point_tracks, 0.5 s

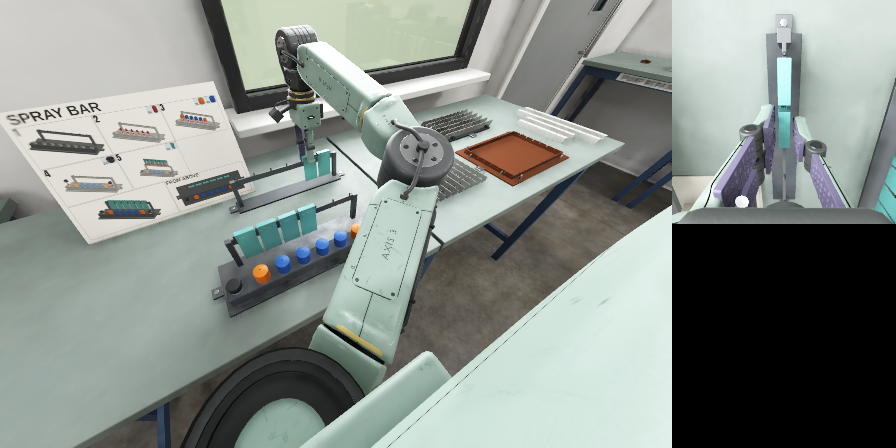R -79 -199 645, 0 67 74, 49 65 -59, 18. Base. Camera 452, 0 -67 -74
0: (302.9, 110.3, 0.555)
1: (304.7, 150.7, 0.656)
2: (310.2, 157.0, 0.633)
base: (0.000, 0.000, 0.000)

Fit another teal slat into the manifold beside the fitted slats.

0: (303.1, 110.2, 0.555)
1: (306.2, 152.1, 0.650)
2: (309.1, 155.4, 0.639)
